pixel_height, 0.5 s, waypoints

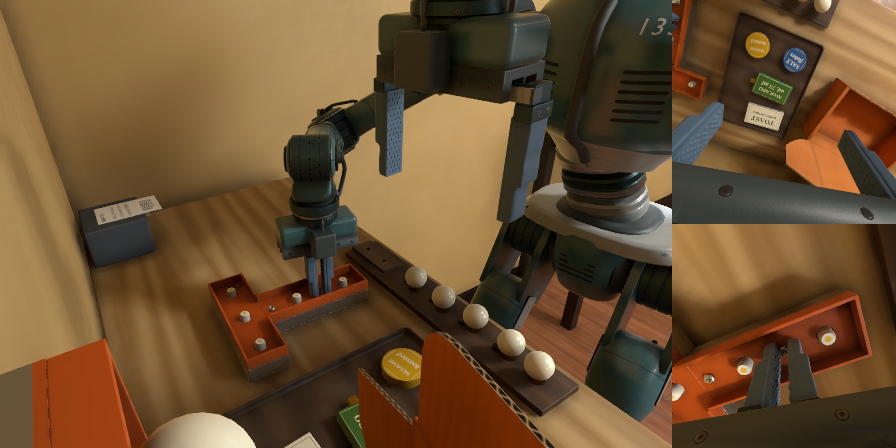R -41 414 567, 0 100 0, 95 0 31, 9. L 81 144 336, 0 100 0, 63 0 -78, 110. Base. Camera 452, -2 48 88, 100 4 0

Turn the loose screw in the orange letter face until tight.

R319285037500494500515 L443179307 B500500500
